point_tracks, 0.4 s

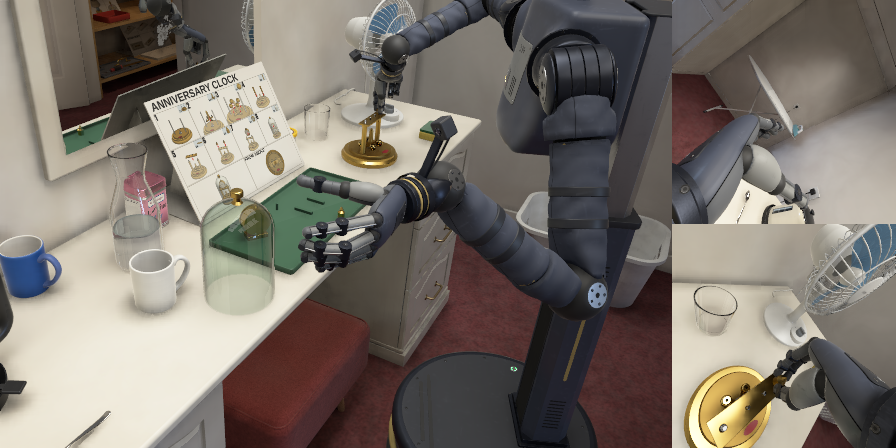R 125 -331 1814, -6 86 50, 0 -50 86, 8, tips 14 34 124, 24 57 126, 6 59 126, -10 43 56, -22 42 51. L -33 -20 767, -98 -9 -18, -10 -59 80, 96, tips 15 12 123, 21 -106 124, 4 -106 125, -13 -107 122, -28 -104 102. Camera 762, 5 -86 -51
0: (383.0, 65.5, 1.754)
1: (379.1, 108.7, 1.802)
2: (378.5, 105.3, 1.827)
3: (0.014, 0.034, 0.124)
4: (0.024, 0.057, 0.126)
5: (0.006, 0.059, 0.126)
6: (-0.010, 0.043, 0.056)
7: (-0.022, 0.042, 0.051)
10: (403.2, 215.7, 0.789)
11: (305.0, 180.7, 0.813)
12: (311.1, 236.1, 0.721)
13: (0.015, 0.012, 0.123)
14: (0.021, -0.106, 0.124)
15: (0.004, -0.106, 0.125)
16: (-0.013, -0.107, 0.122)
17: (-0.028, -0.104, 0.102)

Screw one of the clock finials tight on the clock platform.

0: (382.5, 65.5, 1.753)
1: (377.0, 107.9, 1.807)
2: (380.5, 106.1, 1.822)
3: (0.015, 0.036, 0.123)
4: (0.024, 0.056, 0.125)
5: (0.006, 0.058, 0.125)
10: (403.7, 215.7, 0.789)
11: (305.4, 180.6, 0.813)
12: (311.5, 236.1, 0.720)
